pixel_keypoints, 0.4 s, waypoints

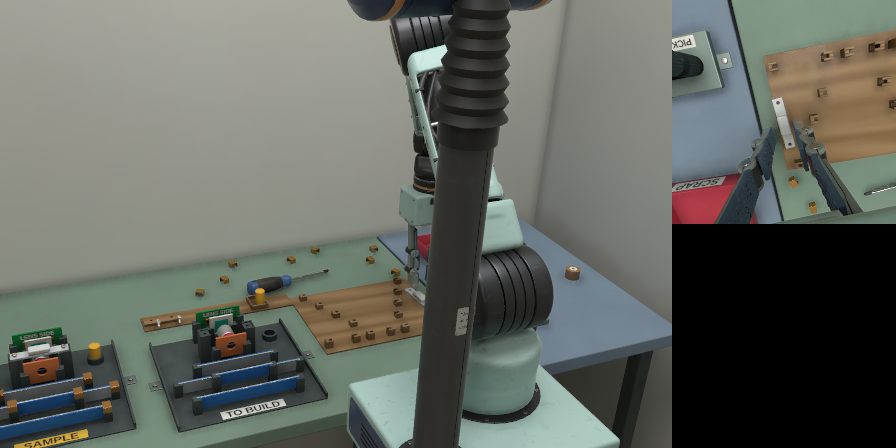R 167 98 1549, -3 90 42, -89 17 -42, 29. Base. Camera 803, 3 -90 -43

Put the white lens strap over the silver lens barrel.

R588514509593593509572600509 B500500500
